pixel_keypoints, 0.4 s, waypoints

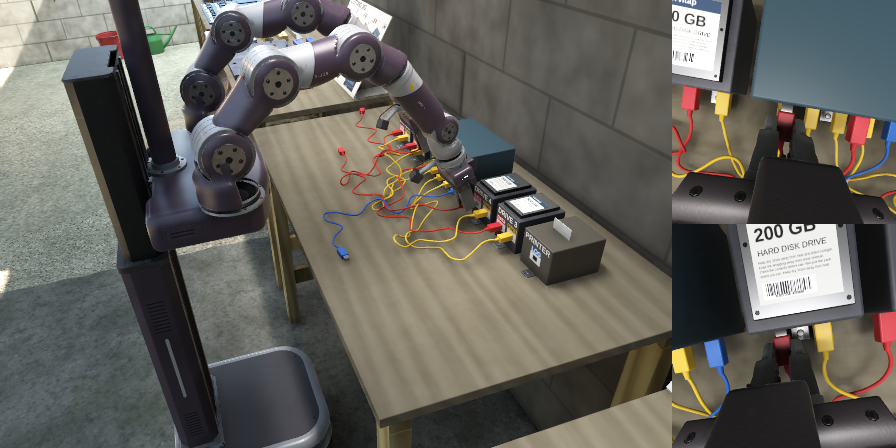R 313 -53 1285, 40 70 59, 31 51 -80, 16. L 241 -214 1448, 41 69 59, 29 52 -80, 16. Base. Camera 732, -6 -83 -55

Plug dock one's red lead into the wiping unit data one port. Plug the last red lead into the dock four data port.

R621407502633460497637465507 L578325502595380506591376497 B499500500
